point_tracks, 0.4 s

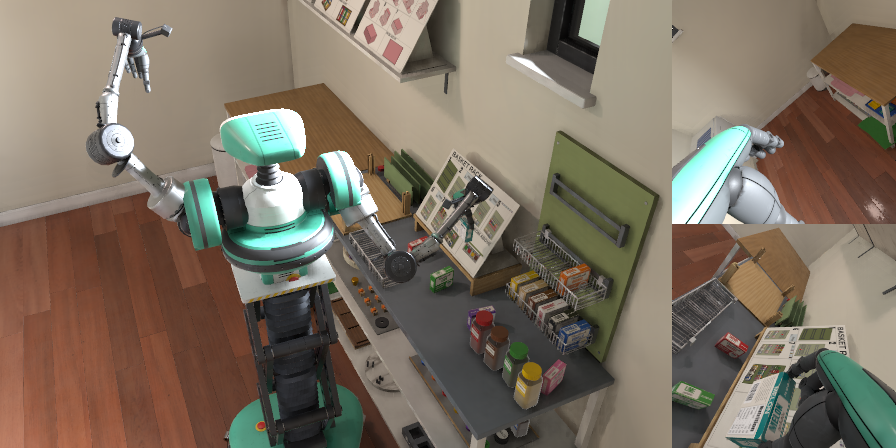R 420 -22 2035, 23 71 66, -32 -59 74, 54, tips 15 1 125, 15 95 126, 6 44 63, -10 42 56, -22 42 51. L -570 -428 1865, 4 80 60, 32 56 -77, 96, tips 15 12 123, 21 -106 124, 4 -106 125, -13 -107 122, -28 -104 102. Base. Camera 1543, -4 -80 -60
0: (459.8, 188.9, 1.955)
1: (468.9, 223.0, 2.007)
2: (458.1, 209.9, 2.062)
3: (0.015, 0.001, 0.125)
4: (0.015, 0.095, 0.126)
5: (0.006, 0.044, 0.063)
6: (-0.010, 0.042, 0.056)
7: (-0.022, 0.042, 0.051)
10: (135.6, 41.1, 1.793)
11: (146.5, 87.7, 1.820)
12: (143.3, 73.0, 1.909)
13: (0.015, 0.012, 0.123)
14: (0.021, -0.106, 0.124)
15: (0.004, -0.106, 0.125)
16: (-0.013, -0.107, 0.122)
17: (-0.028, -0.104, 0.102)
base: (0.000, 0.000, 0.000)

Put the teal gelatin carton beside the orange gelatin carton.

0: (473.3, 189.9, 1.896)
1: (479.6, 225.3, 1.946)
2: (476.0, 213.7, 1.992)
3: (0.016, 0.018, 0.125)
4: (0.016, 0.078, 0.127)
5: (0.006, 0.045, 0.063)
6: (-0.011, 0.042, 0.056)
7: (-0.021, 0.042, 0.051)
10: (135.5, 41.1, 1.793)
11: (146.4, 87.8, 1.820)
12: (143.2, 73.0, 1.909)
